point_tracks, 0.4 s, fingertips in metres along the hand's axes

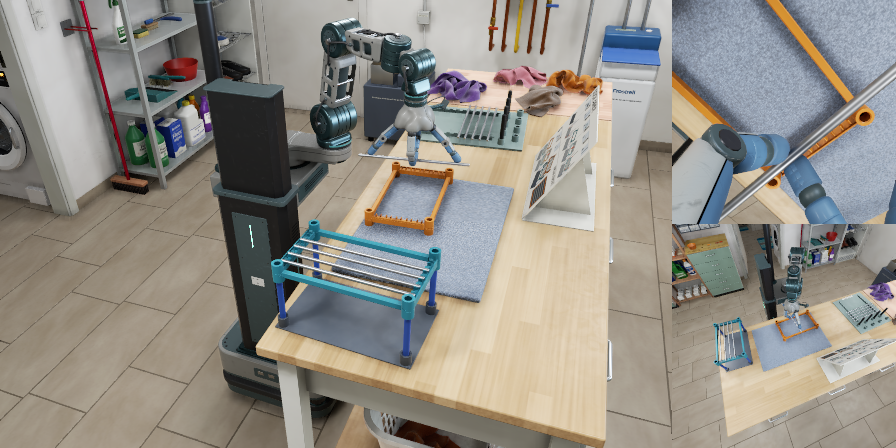R 212 -180 1616, 4 83 55, -27 54 -80, 2, tips 0 -8 156, 117 0 143, 0 13 156, -117 0 143. Base. Camera 1812, -4 -84 -55
0: (414.0, 116.2, 1.550)
1: (413.1, 155.4, 1.625)
2: (411.8, 159.0, 1.607)
3 thumb: (0.000, -0.008, 0.156)
4 index: (0.117, 0.000, 0.143)
5 middle: (0.000, 0.013, 0.156)
6 ring: (-0.117, 0.000, 0.143)
base: (0.000, 0.000, 0.000)

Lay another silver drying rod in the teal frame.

0: (406.4, 125.9, 1.482)
1: (406.7, 166.7, 1.555)
2: (403.9, 170.0, 1.540)
3 thumb: (0.000, 0.003, 0.149)
4 index: (0.111, 0.000, 0.148)
5 middle: (0.000, -0.009, 0.142)
6 ring: (-0.111, 0.000, 0.148)
